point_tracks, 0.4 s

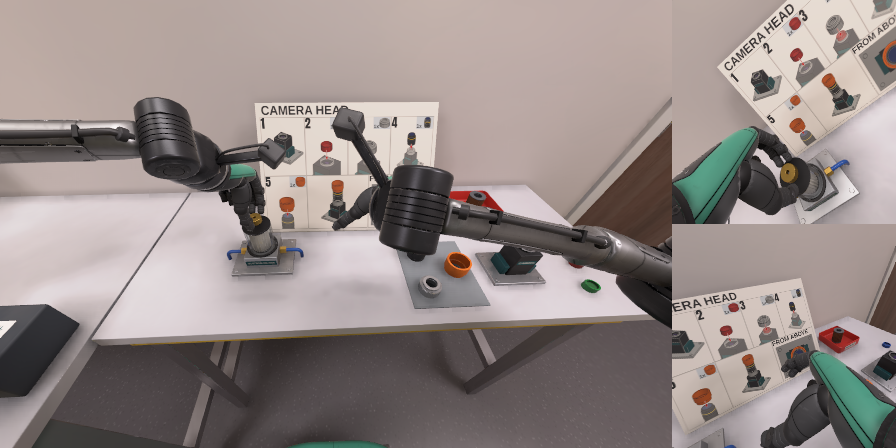R 39 -24 424, -47 27 84, 68 -49 54, 84, tips 15 -3 124, 24 96 125, 7 96 125, -10 40 66, -21 39 59. L -160 -16 456, 1 73 68, 1 68 -73, 31, tips 15 -23 124, 24 -70 126, 6 -69 125, -10 -40 66, -21 -39 59. Base. Head -2 34. Camera 428, 0 -73 -68
0: (404.7, 182.1, 0.323)
1: (337.0, 224.0, 0.396)
2: (373.7, 197.0, 0.452)
3: (0.015, -0.003, 0.124)
4: (0.024, 0.096, 0.125)
5: (0.007, 0.096, 0.125)
6: (-0.010, 0.040, 0.066)
7: (-0.021, 0.039, 0.059)
10: (233.3, 157.7, 0.374)
11: (248.7, 223.9, 0.437)
12: (255.2, 206.5, 0.475)
13: (0.015, -0.023, 0.124)
14: (0.024, -0.070, 0.126)
15: (0.006, -0.069, 0.125)
16: (-0.010, -0.040, 0.066)
17: (-0.021, -0.039, 0.059)
base: (0.000, 0.000, 0.000)
head: (-0.027, 0.600)

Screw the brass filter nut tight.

0: (405.3, 182.3, 0.323)
1: (337.4, 224.1, 0.396)
2: (374.1, 197.2, 0.452)
4: (0.024, 0.097, 0.125)
5: (0.006, 0.097, 0.125)
10: (234.3, 157.6, 0.375)
11: (261.4, 219.9, 0.446)
12: (244.1, 209.5, 0.468)
15: (0.006, -0.070, 0.125)
